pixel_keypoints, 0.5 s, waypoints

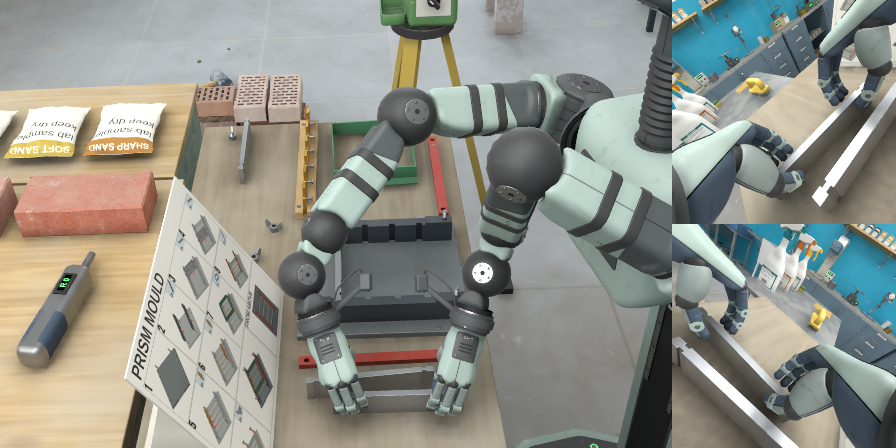R 33 255 1316, 32 71 62, 15 61 -78, 20, tips 12 23 104, 18 56 105, 3 55 105, -10 56 102. L 149 256 1316, -24 73 64, 16 -62 77, 24, tips 12 -21 104, 17 -58 105, 4 -58 105, -11 -59 102. Base. Camera 1065, -5 -78 -63

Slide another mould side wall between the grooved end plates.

R496682503520743502523770505t500503500i500497500m500497500r500496500 L624681504598742502597773505t500496500i500503500m500503500r500503500 B500500500
